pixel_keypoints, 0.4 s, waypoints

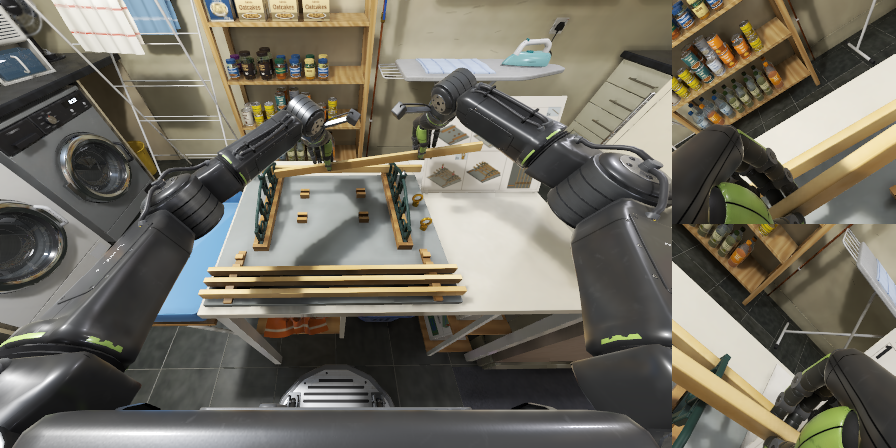R 246 -211 660, 15 65 75, -2 -75 66, 9, tips 15 35 124, 21 59 125, 4 59 126, -13 58 122, -27 56 109. L -22 -183 689, 15 65 75, 1 75 -66, 9, tips 15 -35 124, 21 -58 125, 4 -59 125, -13 -58 122, -27 -55 110. Base. Head 0 50. Camera 544, 0 -64 -77

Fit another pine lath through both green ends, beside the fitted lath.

R586331503582396507580390499t502513496i500494498m500496499r500496498l499500500 L484354501492413506492408497t502488496i499505499m499502499r500504499l500500500
